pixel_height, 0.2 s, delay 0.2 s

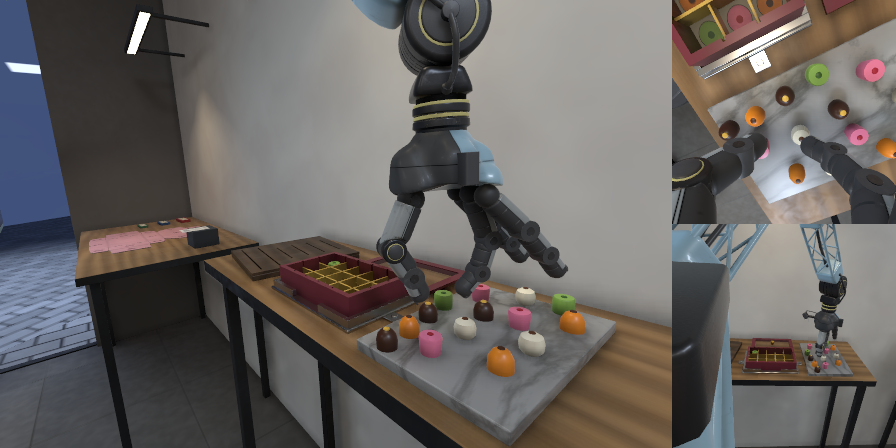R 119 148 380, 1 100 1, 99 -2 15, 34, tips 0 -30 176, 30 124 157, 0 28 178, -30 125 157. Camera 232, -1 18 98, 100 6 0

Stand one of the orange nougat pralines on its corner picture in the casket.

R493307077499533501499t500500500i500500501m500500500r500500500
